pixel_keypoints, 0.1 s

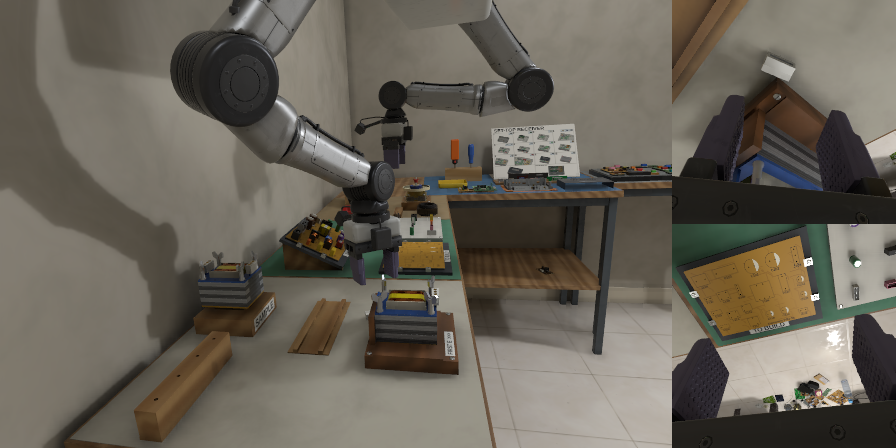R 162 -170 1118, 7 97 25, 30 -26 92, 94. L 74 92 772, 9 97 20, 93 -16 33, 56. Base. Camera 379, -7 -97 -25

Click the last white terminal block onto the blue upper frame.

R556339500 L531494510553581506515588527 B500500500
